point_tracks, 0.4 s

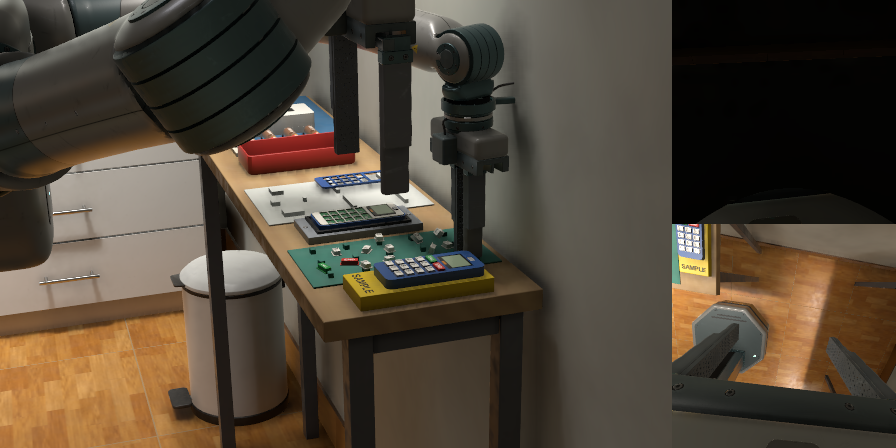R 31 -61 1056, 3 94 34, 30 32 -90, 128. L 176 29 1498, 4 94 34, 38 30 -88, 15. Camera 555, -3 -94 -34
0: (365.7, 31.4, 1.016)
1: (344.3, 139.0, 1.123)
2: (395.6, 180.5, 0.990)
10: (467.1, 158.8, 1.458)
11: (473.4, 249.1, 1.483)
12: (460.6, 240.8, 1.514)

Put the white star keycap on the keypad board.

0: (365.7, 31.4, 1.016)
1: (344.4, 138.9, 1.123)
2: (395.3, 180.4, 0.990)
10: (467.1, 158.8, 1.458)
11: (471.4, 248.0, 1.487)
12: (462.3, 242.0, 1.509)
